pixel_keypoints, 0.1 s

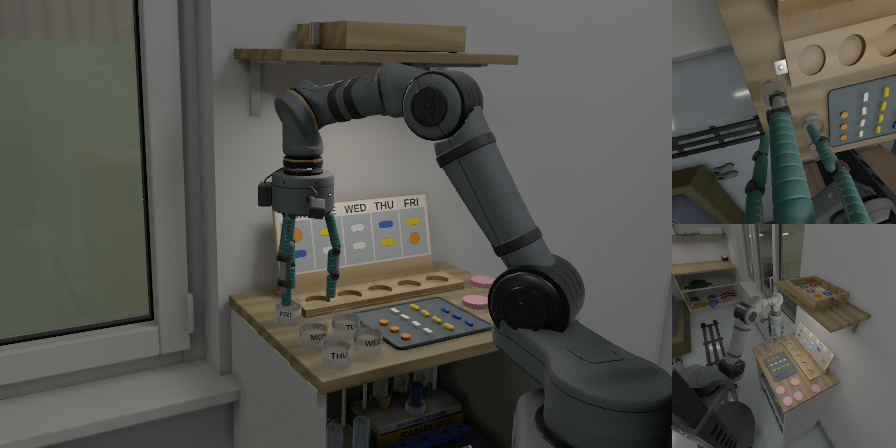R -55 110 1103, -1 97 24, 52 -20 83, 78. Base. Camera 1253, 2 -97 -25

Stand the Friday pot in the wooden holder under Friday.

R454494522440604532466585514 B500500500
